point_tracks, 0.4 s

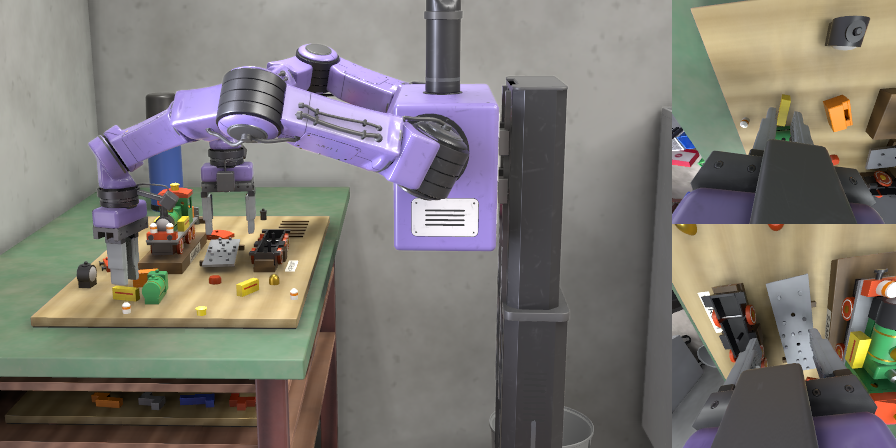R -204 5 1832, 2 97 24, -100 2 0, 70. L -359 86 1617, 2 97 24, 34 -23 91, 23. Base. Camera 526, -2 -97 -24
0: (226.0, 164.3, 1.803)
1: (252.5, 225.1, 1.832)
2: (205.8, 226.3, 1.831)
10: (118.7, 205.0, 1.588)
11: (130.6, 270.3, 1.637)
12: (116.9, 277.4, 1.597)
base: (0.000, 0.000, 0.000)

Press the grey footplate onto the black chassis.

0: (217.0, 174.2, 1.817)
1: (243.3, 234.3, 1.847)
2: (196.9, 235.7, 1.845)
10: (118.9, 204.9, 1.588)
11: (130.7, 270.3, 1.637)
12: (117.0, 277.4, 1.597)
